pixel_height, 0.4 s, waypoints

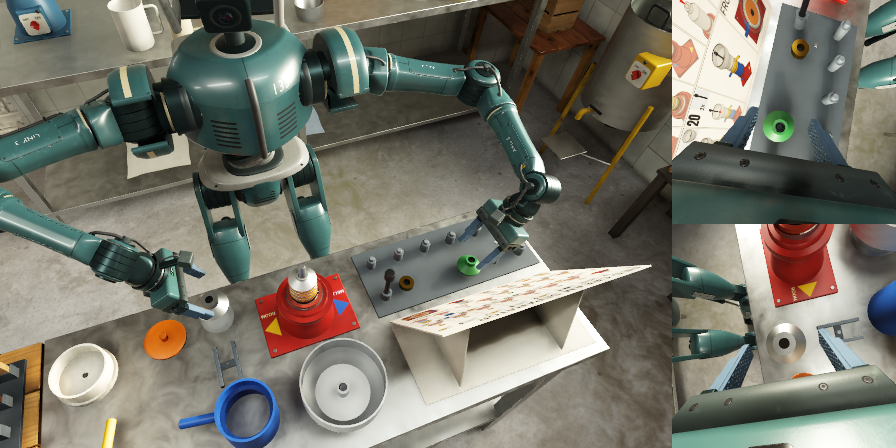R -273 806 429, 47 87 17, 34 0 -94, 92. L 325 841 560, -46 87 -16, -35 -1 94, 70. Base. Camera 926, 0 80 60, 100 -1 0

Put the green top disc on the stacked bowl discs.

R201292120 L476250082500500499500 B500500500
